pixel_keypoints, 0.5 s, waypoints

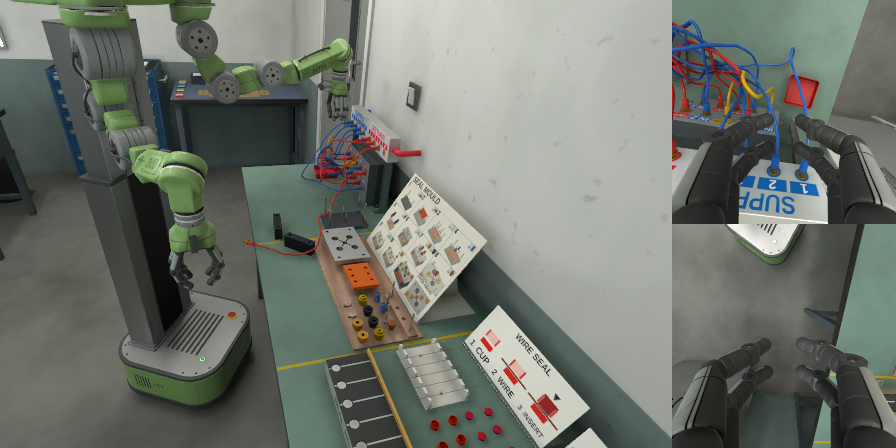R -310 120 871, -6 85 52, 93 -13 33, 27, tips 18 -21 147, 18 21 146, -18 22 146, -18 -21 146. L 1 -457 1622, -8 85 52, -42 -50 76, 23, tips 18 19 147, 18 -19 147, -18 -19 147, -18 20 147. Base. Camera 756, 6 -85 -52

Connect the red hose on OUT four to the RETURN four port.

R357512500355580501372575498t500499500i500500500m500500500r500500500 L499314396491360396502365400t500501500i500500500m500500500r500501500 B500500500
